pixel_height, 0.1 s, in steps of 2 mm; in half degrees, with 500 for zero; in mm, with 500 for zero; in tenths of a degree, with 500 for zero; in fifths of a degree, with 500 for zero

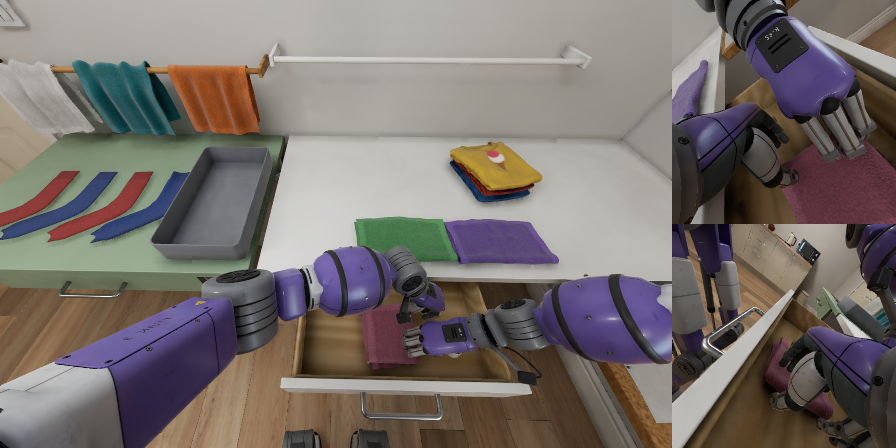R 203 632 119, -15 99 0, -99 -15 1, 44, tips 15 17 124, 21 76 125, 4 76 125, -12 77 121. L 201 630 208, -15 99 0, -99 -15 0, 44, tips 15 -17 124, 21 -76 126, 4 -77 125, -13 -77 121. Base. Head 0 52. Camera 1356, 0 78 62, 100 0 0

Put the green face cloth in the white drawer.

R424350369500500498501t500500500i500500500m500500500r500500500 L415311370500500497501t500500500i500500500m500500500r500500500 B500500500 E500500
